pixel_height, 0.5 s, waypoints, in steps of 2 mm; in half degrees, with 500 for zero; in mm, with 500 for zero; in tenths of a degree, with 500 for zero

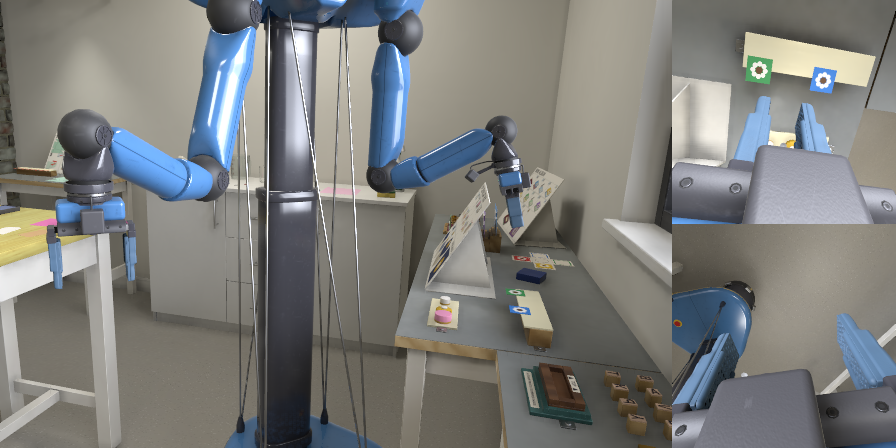R -376 279 792, 0 100 0, -89 0 -46, 94. L 454 259 1244, 24 96 -12, -26 -6 -96, 26. Base. Camera 1318, 1 22 98, 100 -4 0

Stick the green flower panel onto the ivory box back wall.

R094274519 L509270460514499528529 B500500500
